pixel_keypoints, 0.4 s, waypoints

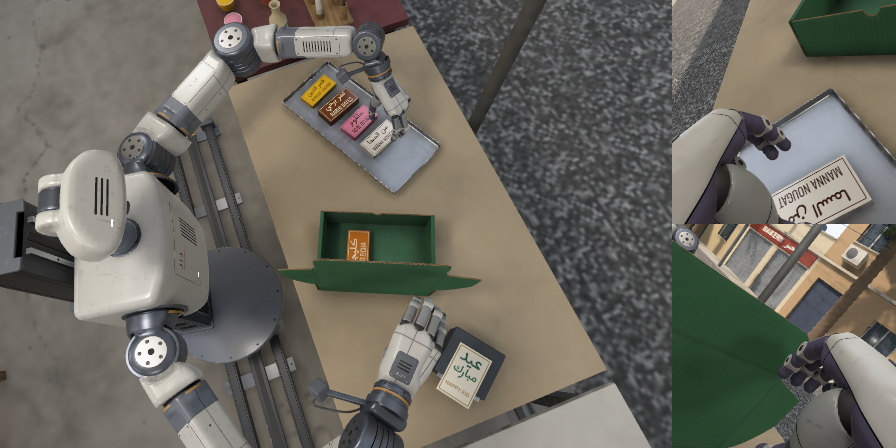R 131 174 722, 30 -20 93, 36 -88 -31, 64, tips 15 7 124, 21 86 126, 4 87 125, -12 87 122, -27 89 109. L 128 -262 1082, -5 41 91, -70 -67 26, 69, tips 15 -5 125, 24 -89 126, 6 -89 125, -10 -40 66, -21 -39 60. Base. Camera 1029, -4 -32 -95

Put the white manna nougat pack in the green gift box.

R562696500562675501583614499t500500500i500500500m500500500r500501500l499500500 L552328558532354552557386551t500500500i500499500r500500500l500500500 B500500500
